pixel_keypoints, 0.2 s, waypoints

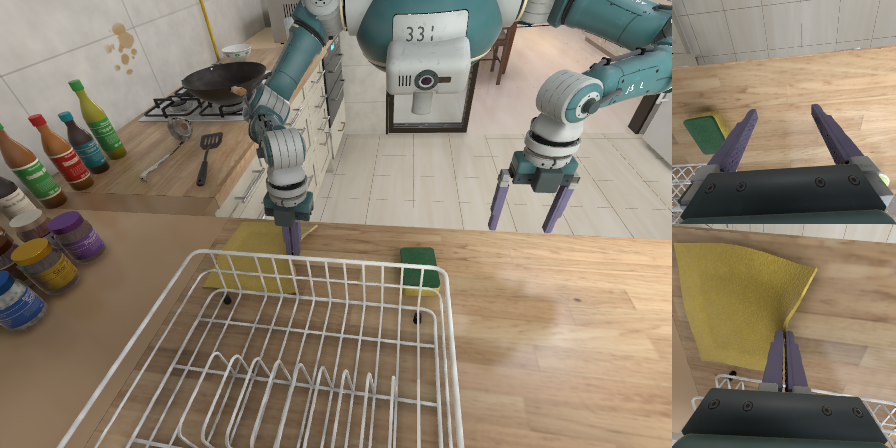R -86 50 670, -2 73 68, 99 13 -11, 3. L 332 0 593, 9 75 66, 98 5 -19, 80. Camera 507, -9 -75 -66

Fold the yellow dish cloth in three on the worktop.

R449461493450530493458531494 L703413500
